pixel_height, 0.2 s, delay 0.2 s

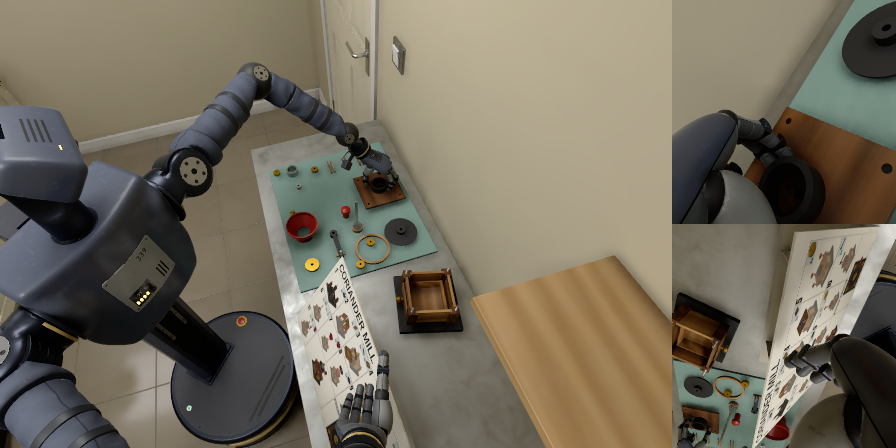R 26 645 146, 17 24 96, -10 97 -23, 96, tips 15 -12 123, 21 106 124, 4 106 125, -13 107 122, -28 104 102. L 78 974 842, 0 100 1, -97 0 23, 61, tips 15 -7 125, 24 -83 125, 6 -84 125, -10 -40 66, -22 -39 60. Base. Camera 1019, -6 82 57, 100 7 0

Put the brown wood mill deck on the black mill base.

R379376374t500500500r500500500 L378183045500500500486t500493500i500505500m500509500r500500500l500500500 B500500500
